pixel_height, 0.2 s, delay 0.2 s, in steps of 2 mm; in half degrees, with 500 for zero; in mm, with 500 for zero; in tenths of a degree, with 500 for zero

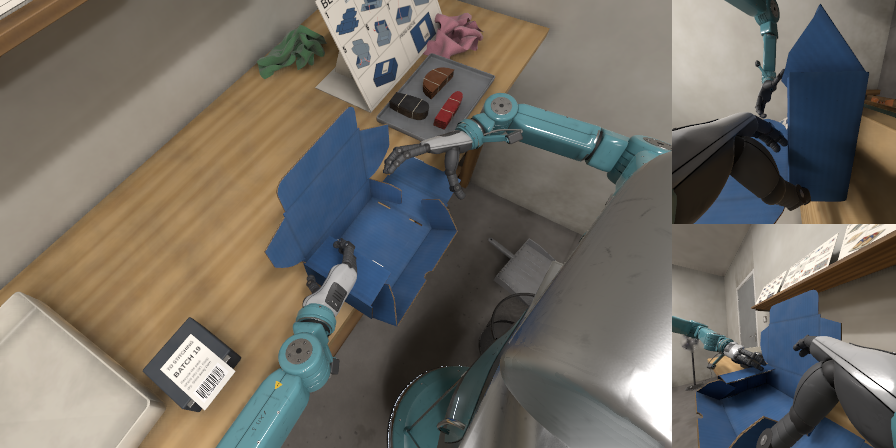R 125 665 453, -37 53 -77, -89 -43 13, 96, tips 15 -36 106, 21 129 107, 4 131 109. L -75 701 309, -33 60 73, -73 33 -60, 67, tips 15 -6 125, 21 -88 126, 4 -88 125. Base. Camera 1628, -7 87 49, 100 8 0

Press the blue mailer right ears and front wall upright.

R425193478468509492500t500500500i500500500m500500500 L325264463500500500499i500501499 B500500500
